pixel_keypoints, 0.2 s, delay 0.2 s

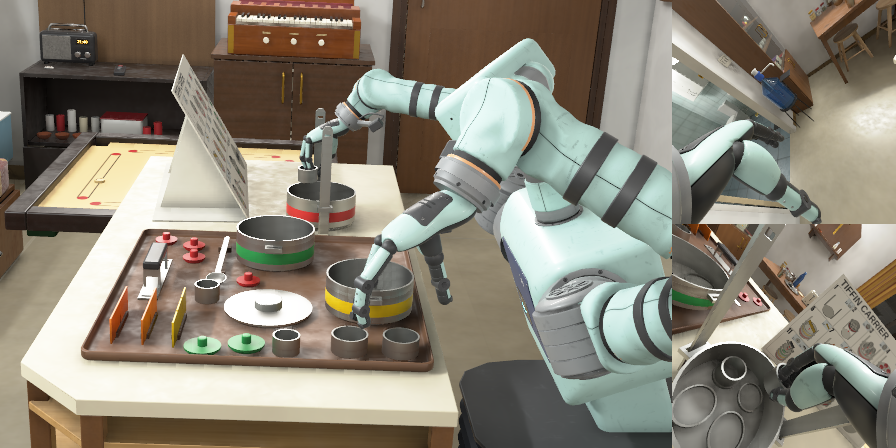R -40 -107 1973, -14 94 31, -98 -10 -14, 0, tips 12 33 104, 20 45 105, 5 45 105. L 65 77 930, -5 95 32, 85 -13 50, 81, tips 13 10 103, 18 -89 104, 3 -90 105. Base. Camera 640, 5 -94 -33

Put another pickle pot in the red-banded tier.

R486340501483426501474425501t502515495i499494498m500492496 L575439500607604500522631500 B500500500
